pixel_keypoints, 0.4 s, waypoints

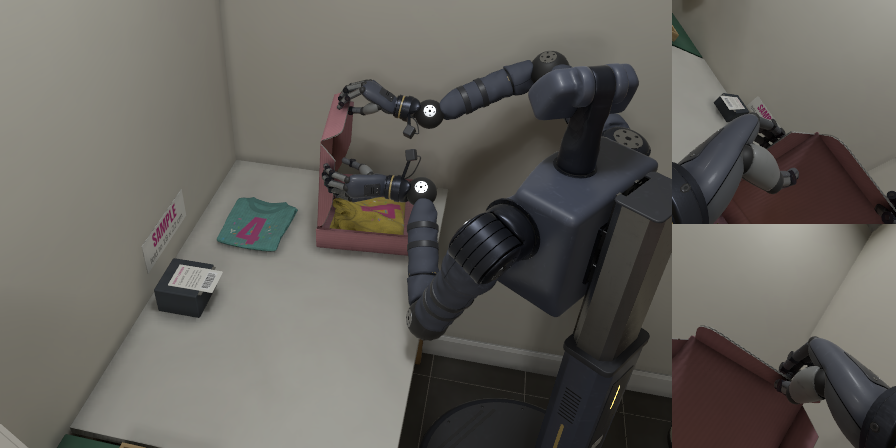R 19 -300 1808, -83 24 50, -48 -75 -45, 0, tips 15 40 124, 20 53 125, 4 55 124, -13 55 121, -28 54 110. L 3 -146 1741, -61 -50 62, 79 -38 48, 42, tips 15 -20 124, 21 -76 125, 4 -77 125, -13 -76 122, -28 -76 109. Base. Camera 1264, 0 -77 -63

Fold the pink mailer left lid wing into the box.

R546303499507331499504321499t506515495i499494498m500498499r501497499l502498500 L534442504515402504497411508t500500500i500503500m501502500r501502500 B500500500
